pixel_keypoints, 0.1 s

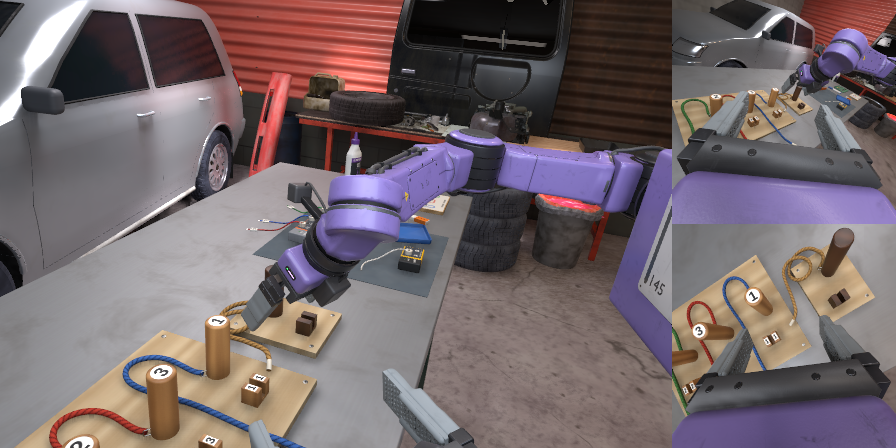R -72 107 639, -49 58 65, 66 -23 71, 94. L -2 138 334, -44 -31 84, 89 -22 39, 94. Camera 495, 8 -92 -38

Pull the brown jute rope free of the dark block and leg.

done
